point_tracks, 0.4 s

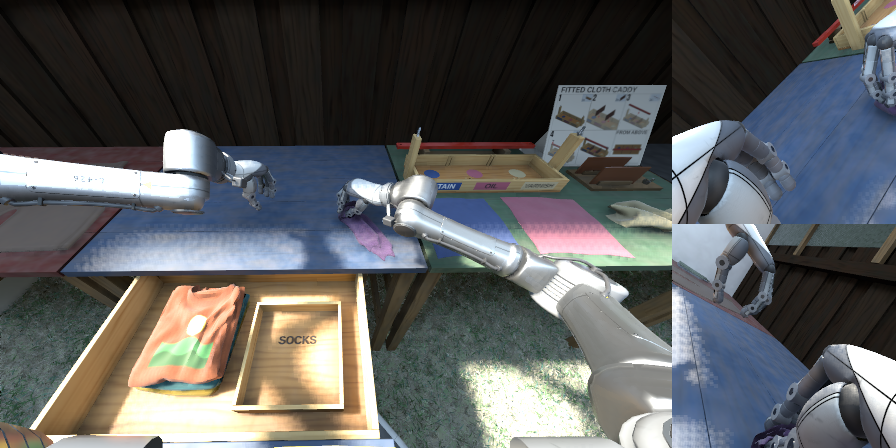R 23 -44 683, -41 45 79, -70 -71 4, 5, tips 16 36 135, 26 55 136, 8 59 137, -11 52 131. L -200 -69 621, 4 63 77, -36 73 -58, 35, tips 14 -25 135, 25 -76 136, 6 -76 135, -12 -77 132. Base. Head 0 45. Camera 1301, 0 -70 -71
0: (362.5, 185.6, 0.588)
1: (345.4, 211.5, 0.682)
2: (339.5, 205.7, 0.683)
3: (0.016, 0.036, 0.135)
4: (0.026, 0.055, 0.136)
5: (0.008, 0.059, 0.137)
6: (-0.011, 0.052, 0.131)
10: (248.2, 161.7, 0.528)
11: (257.3, 205.0, 0.605)
12: (268.2, 191.8, 0.637)
13: (0.014, -0.025, 0.135)
14: (0.025, -0.076, 0.136)
15: (0.006, -0.076, 0.135)
16: (-0.012, -0.077, 0.132)
base: (0.000, 0.000, 0.000)
head: (0.002, 0.786)

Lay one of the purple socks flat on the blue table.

0: (371.1, 199.2, 0.587)
1: (346.8, 214.8, 0.686)
2: (343.2, 209.4, 0.683)
3: (0.019, 0.057, 0.130)
4: (0.023, 0.044, 0.132)
5: (0.007, 0.051, 0.133)
10: (248.1, 161.7, 0.528)
11: (257.2, 205.0, 0.605)
12: (268.2, 191.8, 0.637)
head: (-0.001, 0.784)
